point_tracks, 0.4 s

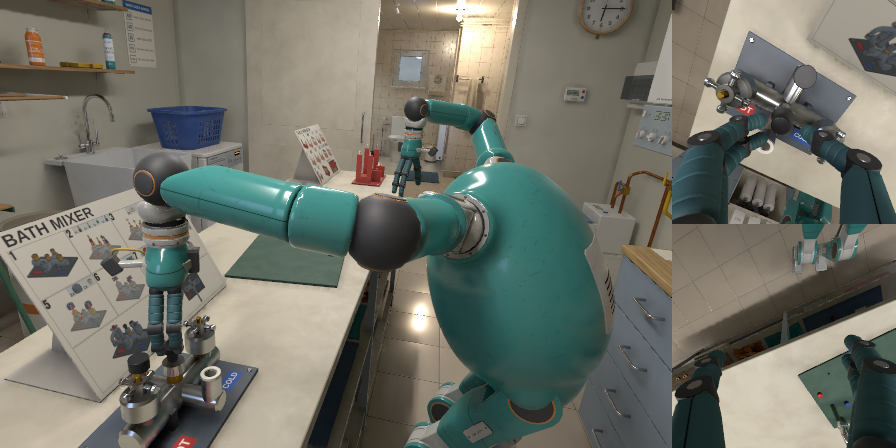R 231 -125 1318, -4 94 34, -58 25 -78, 126, tips 0 -75 146, 12 74 147, -12 74 147. L -244 165 615, -6 96 28, -21 -28 93, 36, tips 0 27 145, 12 -27 146, -12 -26 146. Base. Camera 501, 5 -94 -33
0: (411.3, 146.3, 1.278)
1: (417.1, 180.1, 1.375)
2: (397.0, 188.3, 1.261)
3: (0.000, -0.075, 0.146)
4: (0.012, 0.074, 0.147)
5: (-0.012, 0.074, 0.147)
10: (166.8, 258.6, 0.582)
11: (174.2, 324.3, 0.641)
12: (168.3, 344.5, 0.589)
13: (0.000, 0.027, 0.145)
14: (0.012, -0.027, 0.146)
15: (-0.012, -0.026, 0.146)
base: (0.000, 0.000, 0.000)

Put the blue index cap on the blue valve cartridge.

10: (184.4, 232.1, 0.637)
11: (188.0, 294.5, 0.698)
12: (189.6, 311.1, 0.644)
13: (0.000, 0.029, 0.145)
14: (0.012, -0.028, 0.146)
15: (-0.012, -0.028, 0.146)
